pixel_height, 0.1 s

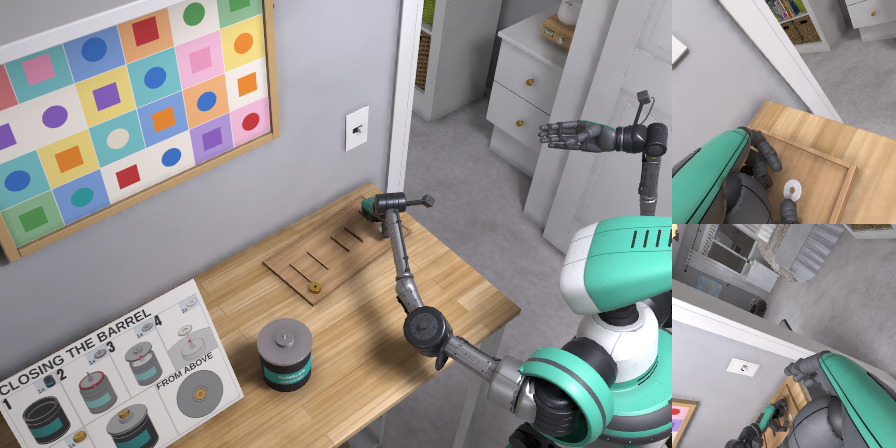R 539 1079 1336, -96 1 -26, -24 39 89, 96, tips 15 -12 123, 21 106 124, 4 106 125, -13 107 122, -28 104 102. L 138 1378 1316, -1 100 1, 17 1 -99, 19, tips 16 -23 106, 17 -71 107, 6 -44 74, -10 -40 66, -21 -39 59. Base. Camera 1394, 1 72 69, 100 -1 0

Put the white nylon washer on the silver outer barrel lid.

R555135315 L381228012500500499500t500501499i500500500m500500500r500500500l500500499 B500500500
